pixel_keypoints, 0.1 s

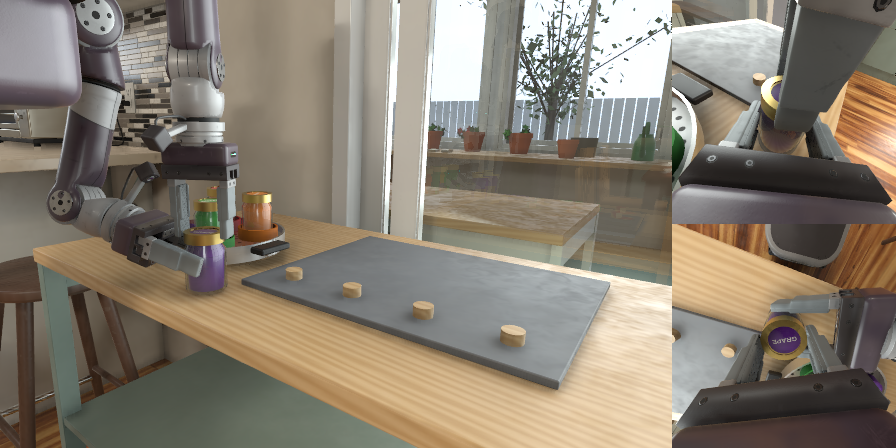R -192 6 656, -1 98 22, -99 -4 14, 57. L -193 50 665, 92 37 -13, -22 20 -95, 59. Base. Camera 245, 2 -98 -22

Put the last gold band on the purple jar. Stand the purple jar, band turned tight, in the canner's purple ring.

R364381501390509498348504503 L300505500357560508381541494 B500500500
